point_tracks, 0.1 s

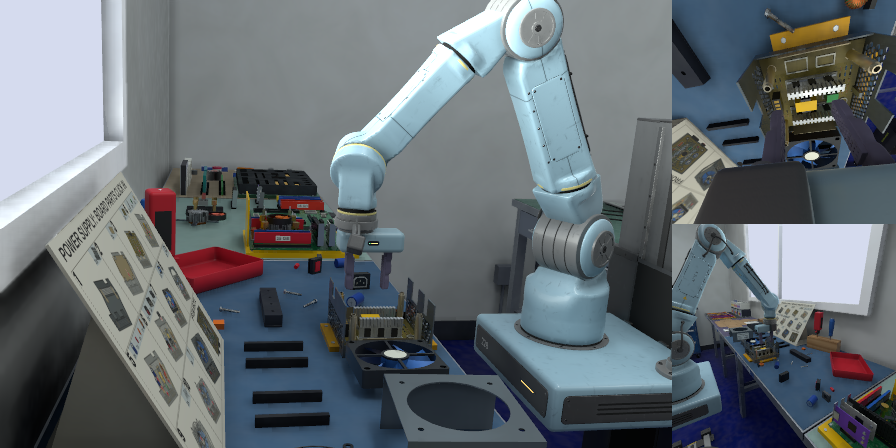R 27 94 1086, -5 98 21, 98 1 20, 48. Base. Camera 411, 6 -98 -21
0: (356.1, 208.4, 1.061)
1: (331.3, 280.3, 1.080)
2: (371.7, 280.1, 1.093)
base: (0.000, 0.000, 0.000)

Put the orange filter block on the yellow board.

0: (354.5, 200.9, 1.058)
1: (334.4, 273.1, 1.077)
2: (362.8, 273.1, 1.089)
